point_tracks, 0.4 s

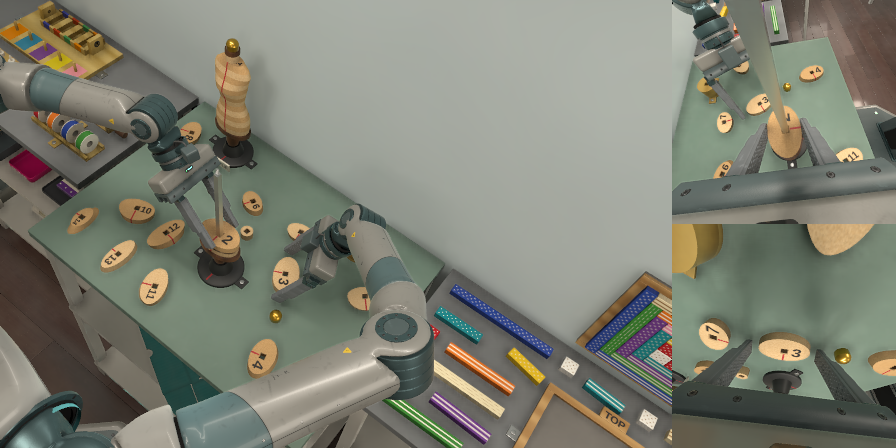R -108 104 1367, -61 38 70, -17 79 -58, 110. L -229 15 1268, 38 79 49, -59 61 -52, 56. Base. Camera 1199, 13 -57 -81
0: (317.3, 252.1, 1.283)
1: (290.7, 246.9, 1.405)
2: (277.4, 298.0, 1.329)
10: (189.2, 181.2, 1.209)
11: (205.6, 242.8, 1.248)
12: (232.0, 219.1, 1.287)
base: (0.000, 0.000, 0.000)

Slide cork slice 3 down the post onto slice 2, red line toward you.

0: (317.4, 252.2, 1.283)
1: (289.5, 251.6, 1.397)
2: (278.8, 292.9, 1.336)
10: (189.4, 182.8, 1.213)
11: (202.6, 246.9, 1.248)
12: (234.8, 218.0, 1.296)
